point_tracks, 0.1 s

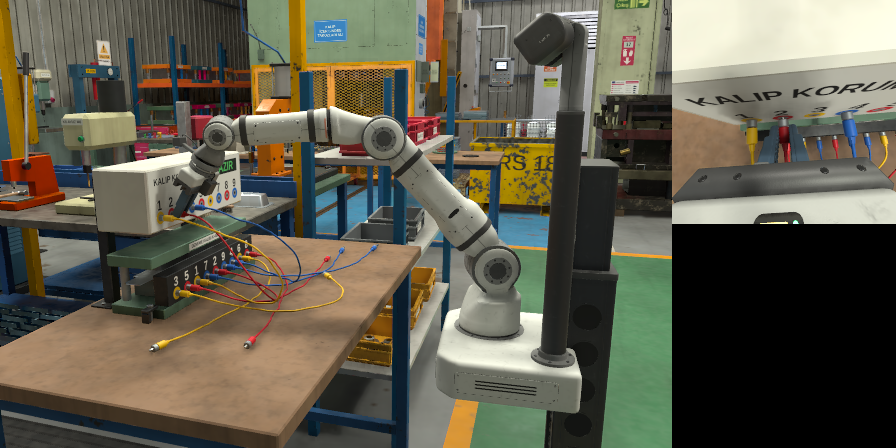R -377 -31 1443, -50 79 35, 32 -21 92, 14. Base. Camera 1381, -1 -98 -22
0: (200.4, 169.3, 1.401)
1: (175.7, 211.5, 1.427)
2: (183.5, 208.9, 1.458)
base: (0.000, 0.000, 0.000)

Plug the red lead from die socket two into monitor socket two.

0: (196.4, 170.3, 1.405)
1: (173.0, 211.6, 1.438)
2: (177.7, 210.0, 1.456)
